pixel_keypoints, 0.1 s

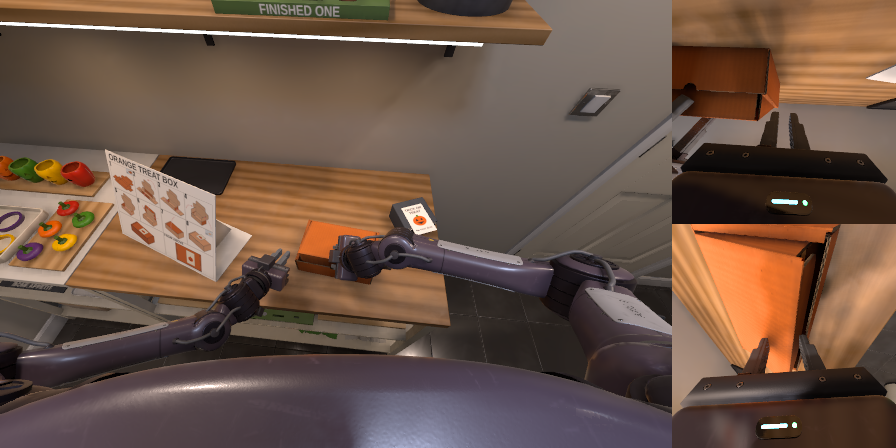R 1 96 737, -30 11 95, -9 99 -14, 43. L -155 89 735, 27 -40 88, -95 -26 17, 14. Base. Head 0 56. Camera 772, 0 -56 -83

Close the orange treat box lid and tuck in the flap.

R515542516500533516498568500 L425580501 B500500500 E500500
